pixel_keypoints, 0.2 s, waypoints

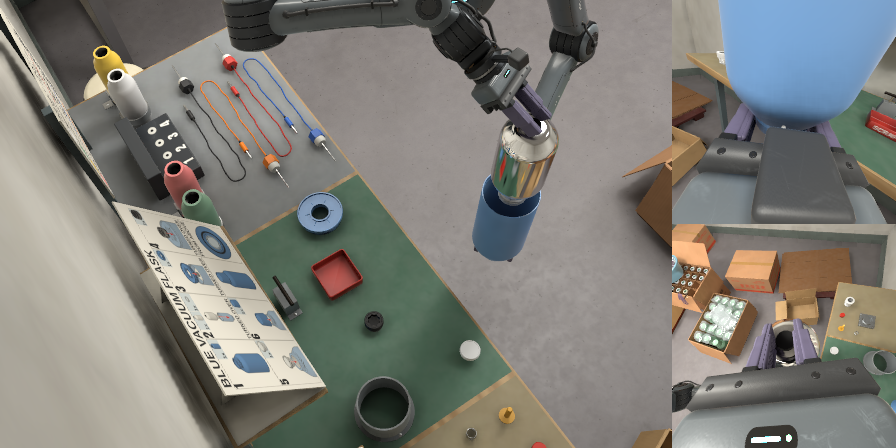R 346 -176 1235, 70 65 30, -54 76 -36, 27. L 369 60 1669, -36 83 -42, -93 -29 23, 68. Camera 1627, -9 -47 -88

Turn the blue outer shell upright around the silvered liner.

R651291522699351520690373524 L670474500640530499673545500
